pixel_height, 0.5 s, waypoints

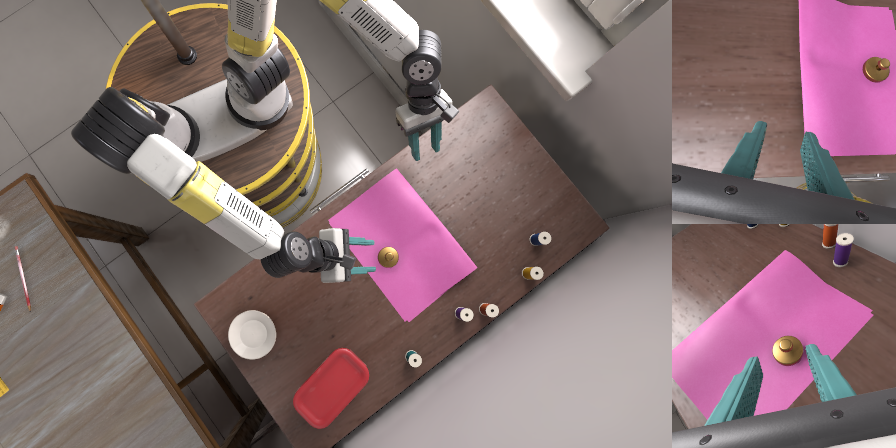R 71 1066 52, 64 77 3, 5 0 -100, 50. L 207 1050 300, 19 88 -43, -91 -1 -41, 40. Camera 1188, 0 99 12, 100 0 0

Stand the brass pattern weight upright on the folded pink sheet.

R358255167500500500500 L425149137500500500500
